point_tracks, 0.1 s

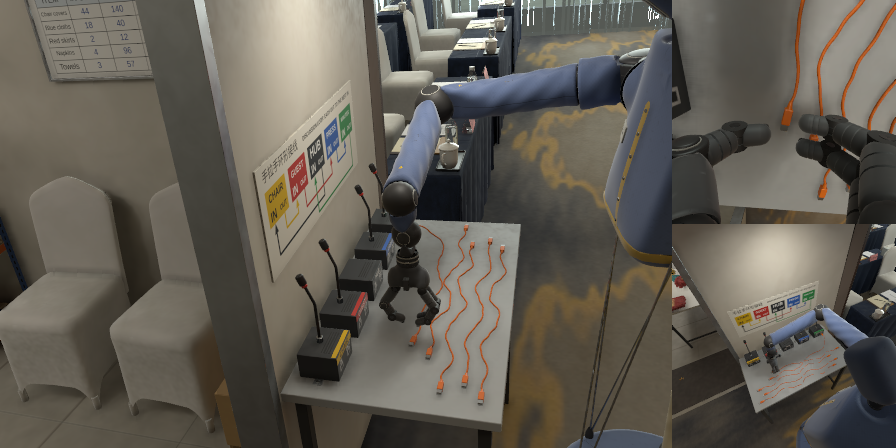R 204 266 1701, 9 92 38, 96 2 -26, 28, tips 0 -26 158, 15 25 160, -15 25 160. Base. Camera 1085, -10 -89 -45
0: (407.8, 281.5, 1.656)
1: (401.0, 319.9, 1.707)
2: (418.5, 320.9, 1.695)
3: (0.000, -0.026, 0.158)
4: (0.015, 0.025, 0.160)
5: (-0.015, 0.025, 0.160)
base: (0.000, 0.000, 0.000)

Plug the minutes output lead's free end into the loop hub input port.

0: (407.7, 281.4, 1.657)
1: (401.0, 319.7, 1.708)
2: (418.4, 320.7, 1.695)
base: (0.000, 0.000, 0.001)
